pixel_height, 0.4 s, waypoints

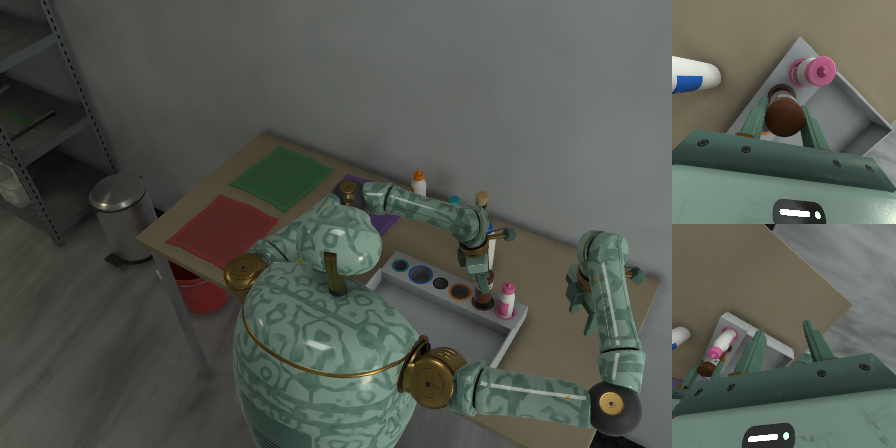R 434 1138 841, 0 100 0, 23 0 -97, 52. L 271 1246 1051, 25 97 -2, -13 1 -99, 43. Base. Camera 1379, -6 70 72, 100 8 0

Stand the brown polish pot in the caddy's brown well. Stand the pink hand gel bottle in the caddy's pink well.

R581318242500499500500 L483282123500499500496 B500500500
